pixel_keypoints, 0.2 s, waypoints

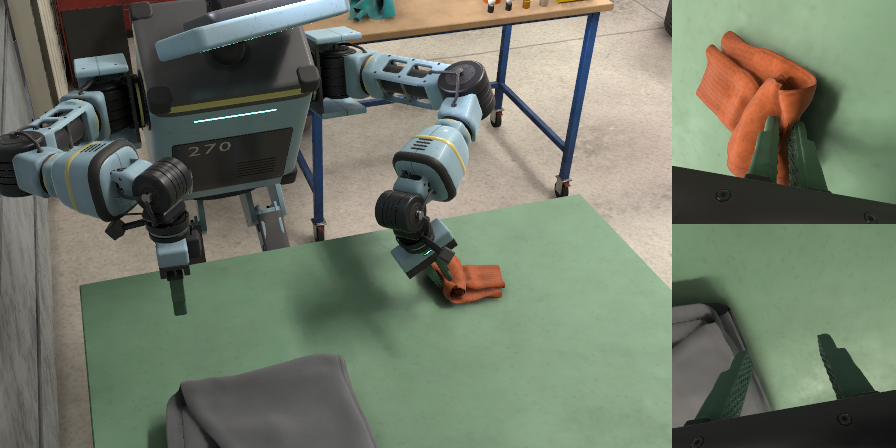R -262 119 1415, 2 86 51, -24 -49 84, 61. L 207 104 1656, 44 61 66, -81 58 0, 10. Base. Camera 1091, 0 -81 -59

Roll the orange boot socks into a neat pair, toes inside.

R334513500 L572523500590583501601571501
